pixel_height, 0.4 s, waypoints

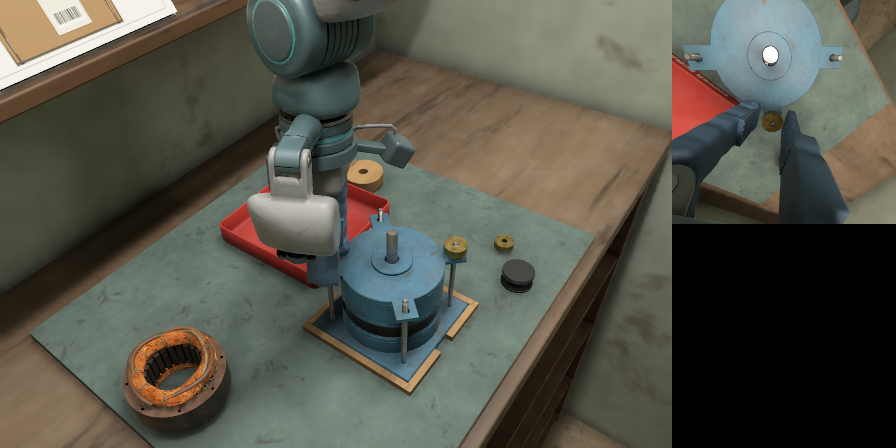R -37 424 405, -3 99 -13, -17 -14 -98, 31. Camera 545, -4 66 75, 100 6 0

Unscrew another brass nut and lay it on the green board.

R314265121500606501500
